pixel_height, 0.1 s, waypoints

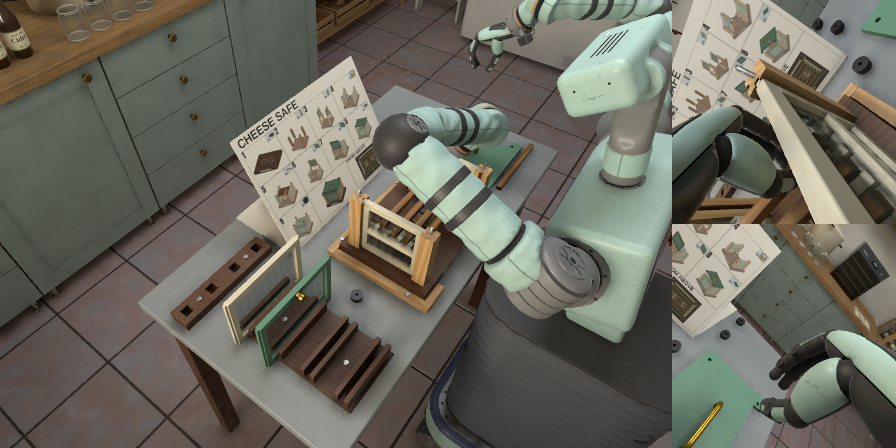R 348 640 1054, -1 100 0, -80 -1 60, 18, tips 12 24 104, 20 55 106, 6 55 106. L 203 786 819, -12 98 -17, 82 0 -58, 9, tips 12 -28 105, 20 -49 106, 5 -50 105. Base. Camera 917, 0 76 65, 100 0 0

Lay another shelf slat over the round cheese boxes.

R481064277t500500500i500500500m500499500 L424178127500500500491t502485495i498508497m500505497 B501501500
